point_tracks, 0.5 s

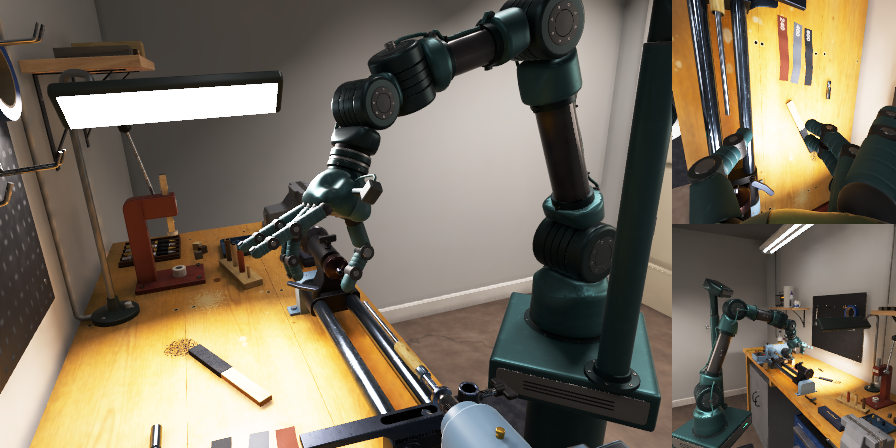R -24 68 648, -27 96 -5, -88 -27 -40, 65, tips 0 -49 144, 35 103 129, 12 34 147, -12 34 147, -35 103 129. Camera 447, -5 -95 -32
0: (340.6, 189.6, 0.654)
1: (343.9, 278.2, 0.665)
2: (290.0, 264.7, 0.631)
3: (0.000, -0.049, 0.144)
4: (0.035, 0.103, 0.129)
5: (0.012, 0.034, 0.147)
6: (-0.012, 0.034, 0.147)
7: (-0.035, 0.103, 0.129)

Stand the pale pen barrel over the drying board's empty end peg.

0: (377.6, 199.3, 0.617)
1: (397.0, 290.6, 0.586)
2: (358.4, 286.4, 0.568)
3: (0.000, -0.029, 0.144)
5: (0.012, 0.021, 0.147)
6: (-0.012, 0.021, 0.147)
